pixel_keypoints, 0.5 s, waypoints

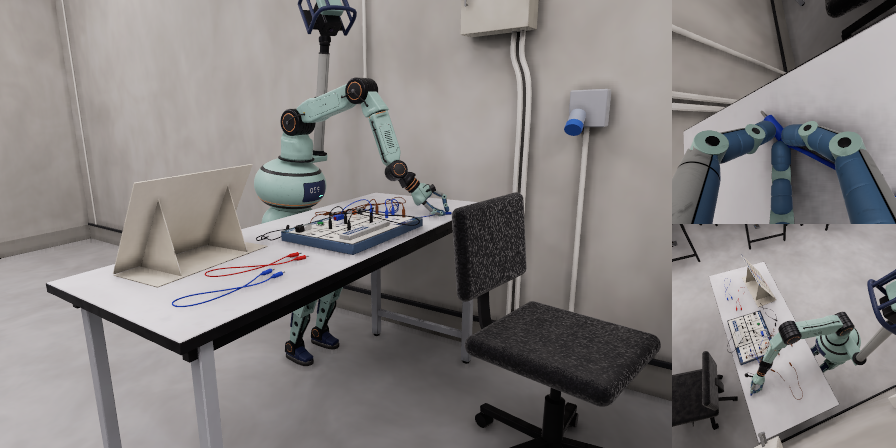R 425 -47 1928, 76 64 13, -65 73 19, 7, tips 0 -18 147, 8 2 143, -9 2 143. Base. Camera 1174, -3 -97 -23

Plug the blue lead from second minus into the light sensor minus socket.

R583445497606472499604477497t500500500i490499495m510499496 B500500500
